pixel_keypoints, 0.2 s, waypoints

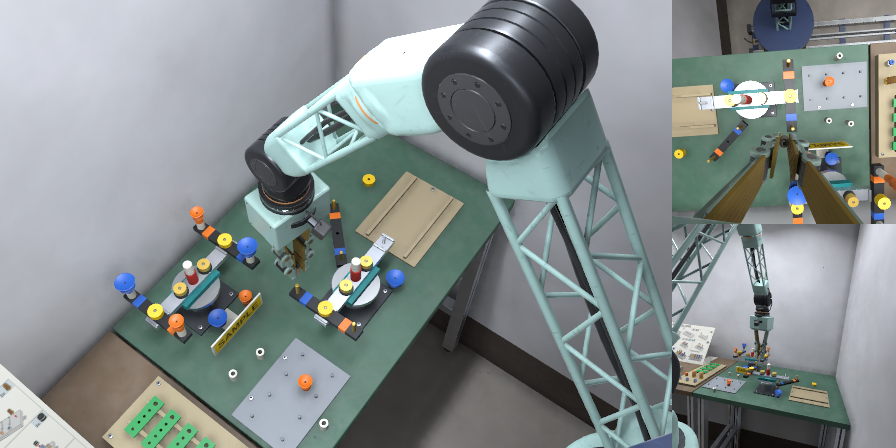R -78 76 1312, 0 53 85, -75 56 -35, 15. Base. Camera 1312, -1 -55 -84

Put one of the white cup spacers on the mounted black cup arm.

R456526492465568492454581493 B500500500
